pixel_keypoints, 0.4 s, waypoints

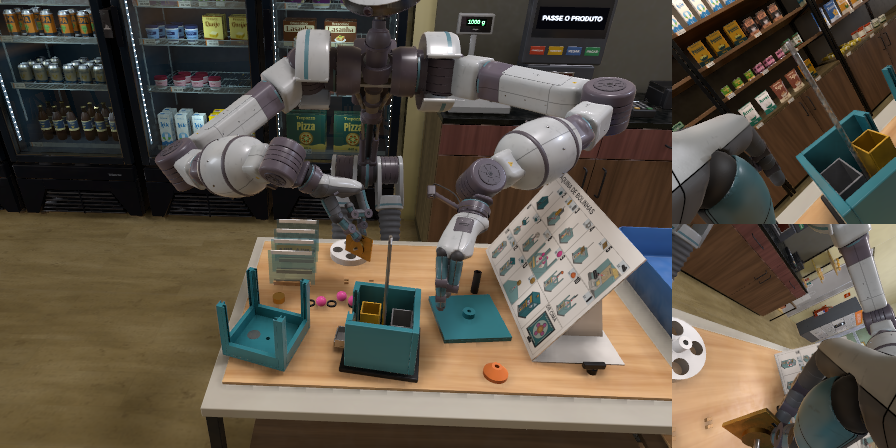R 54 19 1146, 40 90 18, 76 -44 48, 0, tips 22 49 153, 26 68 154, 9 56 78. L 217 142 981, -13 97 23, 34 -17 92, 33, tips 21 -21 153, 21 -95 155, 8 -54 93. Base. Camera 764, 1 -87 -50

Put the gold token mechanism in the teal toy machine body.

R507440430514522418526519414t502515494i502485494m500500500 L617518500608599497604609503t500499500i500499500m500501500 B500500500
